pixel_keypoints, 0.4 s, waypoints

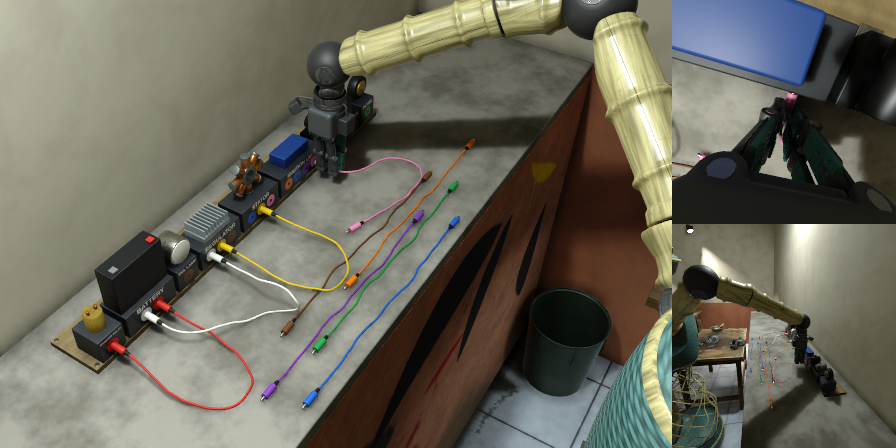R -12 -125 1605, 0 74 67, 55 -56 62, 10. Base. Camera 2053, 0 -74 -67

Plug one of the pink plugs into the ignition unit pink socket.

R486331504483407506489400502 B500500500
